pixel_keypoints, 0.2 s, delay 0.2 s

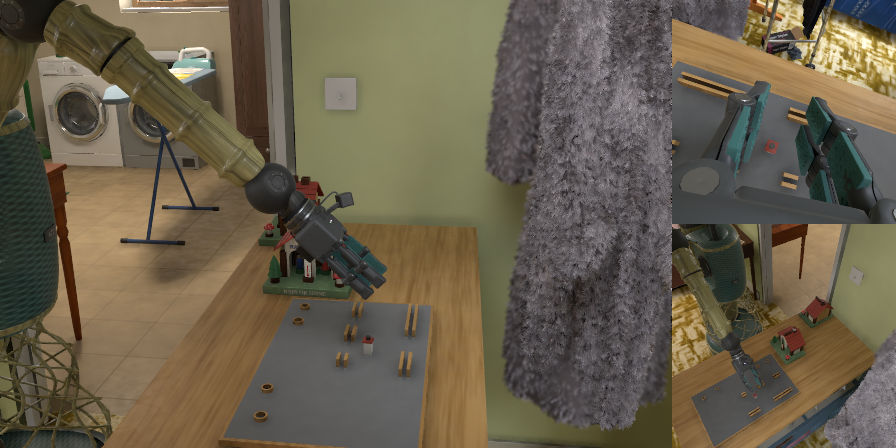R 58 93 1281, 73 66 16, -10 34 -94, 38. Camera 1469, -2 -94 -33

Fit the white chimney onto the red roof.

R484551520536609510530630511
